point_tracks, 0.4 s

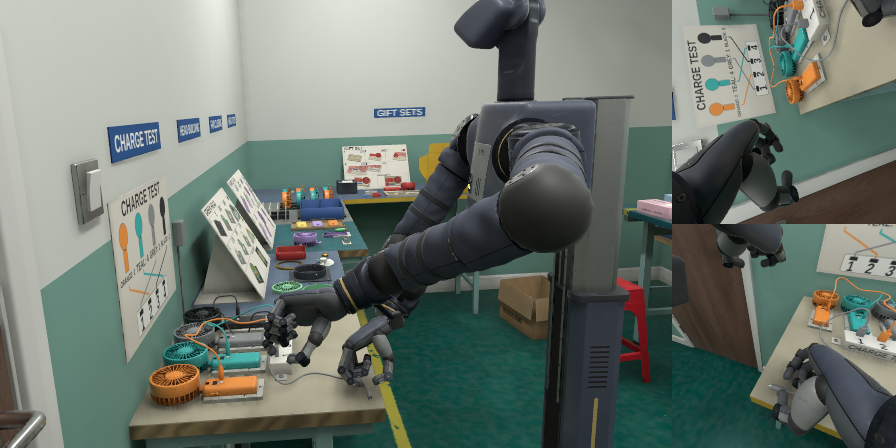R 59 301 1000, 8 94 -34, -99 5 -9, 7, tips 17 31 106, 18 63 108, 6 43 74, -10 40 66, -21 39 59. L -91 209 838, -54 71 -45, 72 12 -68, 17, tips 17 -24 106, 17 -69 108, 7 -44 74, -10 -40 66, -21 -39 59. Base. Camera 521, -3 -98 -21
0: (360.8, 321.7, 1.041)
1: (374.5, 386.4, 1.001)
2: (360.0, 387.7, 0.999)
3: (0.017, 0.031, 0.106)
4: (0.018, 0.063, 0.108)
5: (0.006, 0.043, 0.074)
6: (-0.010, 0.040, 0.066)
7: (-0.021, 0.039, 0.059)
10: (319.3, 299.1, 0.893)
11: (283.9, 362.9, 0.825)
12: (268.1, 355.8, 0.851)
13: (0.017, -0.024, 0.106)
14: (0.017, -0.069, 0.108)
15: (0.007, -0.044, 0.074)
16: (-0.010, -0.040, 0.066)
17: (-0.021, -0.039, 0.059)
base: (0.000, 0.000, 0.000)

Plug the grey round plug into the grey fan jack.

0: (361.4, 331.9, 1.039)
1: (375.1, 397.1, 1.000)
2: (360.4, 398.4, 0.997)
5: (0.006, 0.043, 0.073)
7: (-0.022, 0.039, 0.059)
10: (319.4, 298.9, 0.893)
11: (284.0, 362.6, 0.826)
12: (268.3, 355.6, 0.851)
13: (0.016, -0.024, 0.106)
15: (0.006, -0.044, 0.074)
